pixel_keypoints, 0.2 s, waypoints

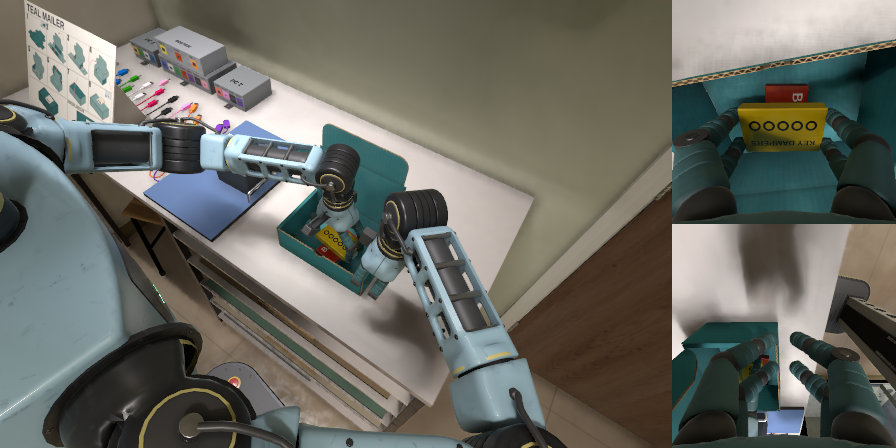R 67 101 675, -18 52 84, -57 64 -52, 12, tips 19 -14 131, 19 14 131, -19 14 131, -19 -14 131. L 5 30 810, 0 57 82, -71 -58 40, 83, tips 19 48 131, 19 -51 131, -19 -51 131, -19 49 131. Base. Camera 1591, 3 -61 -80

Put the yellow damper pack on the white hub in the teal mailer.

R554535500538572498531586502t500501500i500500500m500500500r500500500 L500475509487505505516540511t500501500i500499500m500499500r500501500 B500500500
